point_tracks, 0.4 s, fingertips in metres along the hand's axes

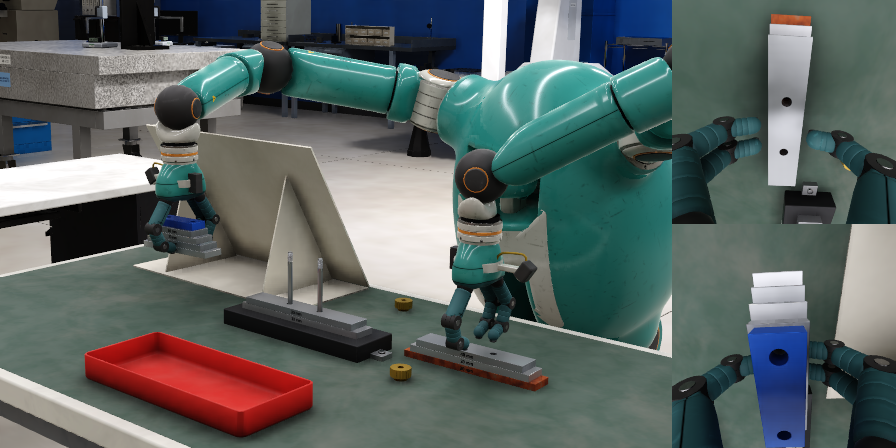R -251 44 1710, 0 98 22, 65 -16 75, 29, tips 0 -25 130, 12 22 131, -12 21 131. L 190 165 1431, -1 98 21, -64 16 -75, 42, tips 0 30 129, 12 -29 130, -12 -29 131. Base. Camera 499, 1 -98 -21
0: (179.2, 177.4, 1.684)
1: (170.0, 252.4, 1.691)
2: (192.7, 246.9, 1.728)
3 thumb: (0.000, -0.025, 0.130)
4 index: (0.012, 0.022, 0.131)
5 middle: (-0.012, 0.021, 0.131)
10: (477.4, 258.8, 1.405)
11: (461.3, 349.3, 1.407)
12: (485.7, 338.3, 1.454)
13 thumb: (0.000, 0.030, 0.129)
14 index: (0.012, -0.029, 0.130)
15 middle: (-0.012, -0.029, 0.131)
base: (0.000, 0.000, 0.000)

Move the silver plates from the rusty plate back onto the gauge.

0: (179.7, 174.1, 1.683)
1: (173.8, 248.4, 1.696)
2: (189.8, 244.6, 1.721)
3 thumb: (0.000, -0.002, 0.116)
4 index: (0.012, 0.003, 0.123)
5 middle: (-0.012, 0.001, 0.119)
10: (477.0, 277.8, 1.411)
11: (460.9, 367.9, 1.413)
12: (484.9, 356.6, 1.460)
